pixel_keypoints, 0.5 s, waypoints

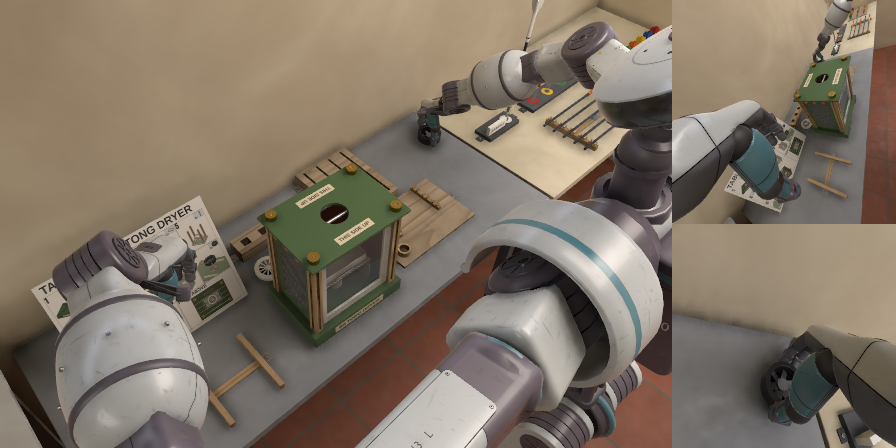R 311 -306 1924, 1 66 75, -19 -74 65, 68, tips 21 11 153, 34 99 155, 9 100 154. L -264 121 961, 0 66 75, -7 75 -66, 77, tips 21 -9 154, 30 -106 155, 6 -107 154. Base. Camera 1241, 0 -66 -75

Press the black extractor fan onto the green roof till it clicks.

R596302484596359486589338482t502537494i498480497m500481496 L325540500334644499349572500t500500500i500499500m500500500 B500500500
